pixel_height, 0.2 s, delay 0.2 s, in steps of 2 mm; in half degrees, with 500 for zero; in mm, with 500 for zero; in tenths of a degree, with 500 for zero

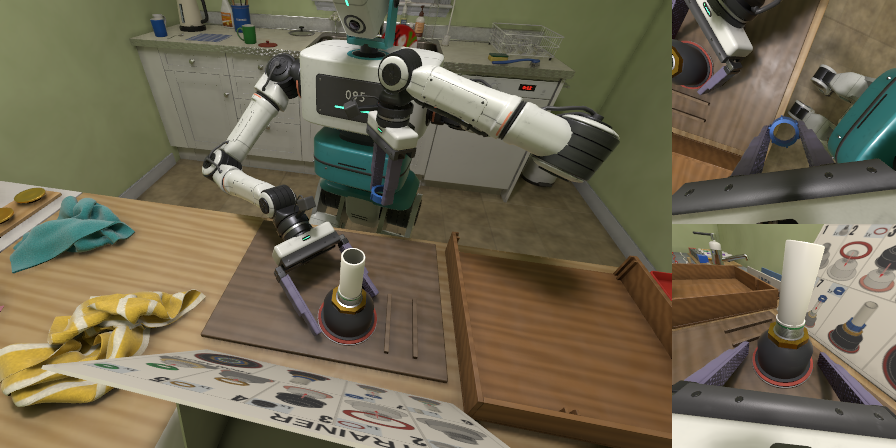R 31 507 340, 55 43 -71, -79 0 -61, 128. L 115 409 586, 0 100 0, -33 0 94, 51. Base. Camera 1357, 2 66 75, 100 -3 0

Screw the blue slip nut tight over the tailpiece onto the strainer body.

R346311422499500499501 L381191474500500500490 B500500500
